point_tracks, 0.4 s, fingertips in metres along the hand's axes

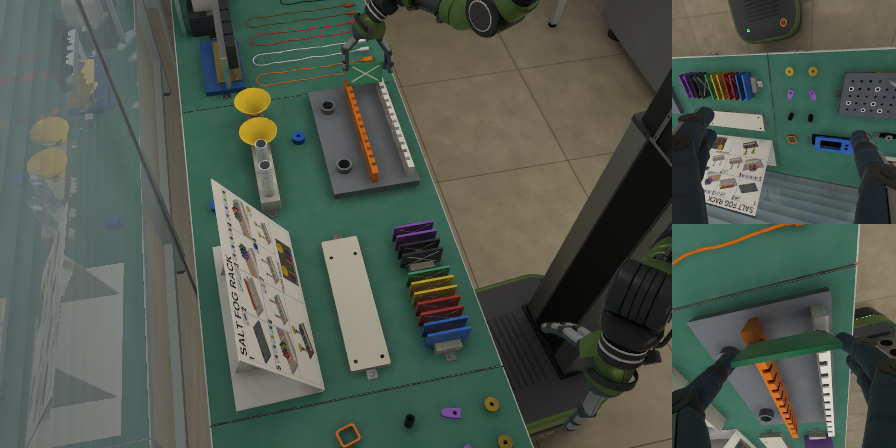R 83 -445 1725, -5 73 69, 100 -2 8, 100, tips 0 -54 146, 12 56 147, -12 69 147. L 356 235 960, -18 36 92, 5 93 -35, 126, tips 0 75 145, 12 -74 147, -12 -74 147. Base. Camera 1299, 0 -56 -83
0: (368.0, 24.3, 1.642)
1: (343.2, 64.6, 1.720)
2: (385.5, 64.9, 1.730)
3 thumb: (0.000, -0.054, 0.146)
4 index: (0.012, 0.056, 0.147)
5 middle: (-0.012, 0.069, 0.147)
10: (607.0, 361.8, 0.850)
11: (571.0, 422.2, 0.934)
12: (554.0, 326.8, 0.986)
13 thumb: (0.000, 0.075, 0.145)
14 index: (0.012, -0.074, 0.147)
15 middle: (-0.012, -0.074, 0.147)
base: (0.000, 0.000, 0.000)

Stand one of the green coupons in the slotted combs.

0: (364.4, 31.5, 1.652)
1: (345.0, 72.1, 1.733)
2: (382.0, 70.2, 1.738)
3 thumb: (0.000, -0.041, 0.147)
4 index: (0.012, 0.036, 0.148)
10: (607.1, 361.8, 0.850)
11: (571.1, 422.2, 0.934)
12: (554.0, 326.9, 0.986)
